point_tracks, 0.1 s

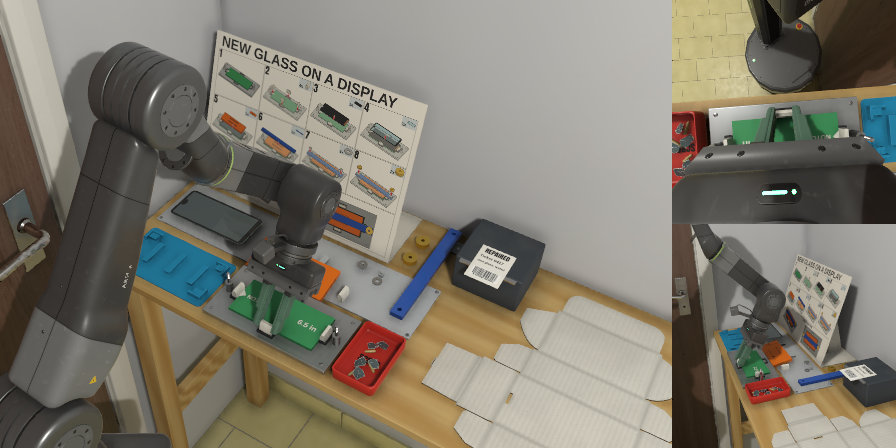R -108 156 1304, -32 89 33, -85 -42 32, 23. Camera 1051, 2 -72 -69
0: (290.0, 254.7, 1.264)
1: (278.8, 326.3, 1.297)
2: (256.8, 314.1, 1.311)

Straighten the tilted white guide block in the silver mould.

0: (284.1, 255.7, 1.257)
1: (272.4, 323.5, 1.301)
2: (262.1, 318.1, 1.308)
